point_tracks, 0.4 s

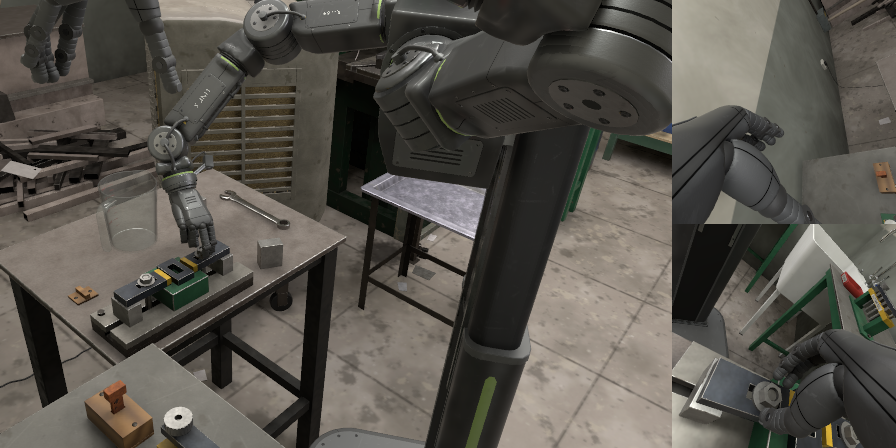R -261 45 1155, -9 86 51, 60 45 -66, 28, tips 13 19 105, 20 60 105, 5 60 105, -8 34 55, -18 33 50. L -183 -124 493, -8 85 52, 98 15 -10, 81, tips 13 10 103, 18 -89 104, 3 -90 105, -11 -90 102, -24 -88 86. Base. Camera 1548, 8 -85 -52
0: (197.6, 191.4, 1.094)
1: (194.0, 240.5, 1.171)
2: (205.2, 252.5, 1.139)
3: (0.013, 0.019, 0.105)
4: (0.020, 0.060, 0.105)
5: (0.005, 0.060, 0.105)
6: (-0.008, 0.034, 0.055)
7: (-0.018, 0.033, 0.050)
10: (93.3, -90.9, 0.431)
11: (170.8, 80.5, 0.488)
12: (55.6, 64.8, 0.499)
13: (0.013, 0.010, 0.103)
14: (0.018, -0.089, 0.104)
15: (0.003, -0.090, 0.105)
16: (-0.011, -0.090, 0.102)
17: (-0.024, -0.088, 0.086)
base: (0.000, 0.000, 0.000)

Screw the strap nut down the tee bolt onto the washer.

0: (198.0, 192.1, 1.093)
1: (188.5, 245.2, 1.157)
2: (213.0, 248.1, 1.155)
3: (0.013, 0.018, 0.104)
5: (0.005, 0.059, 0.105)
7: (-0.018, 0.033, 0.049)
10: (92.6, -90.4, 0.430)
11: (170.4, 81.2, 0.488)
12: (55.1, 65.5, 0.498)
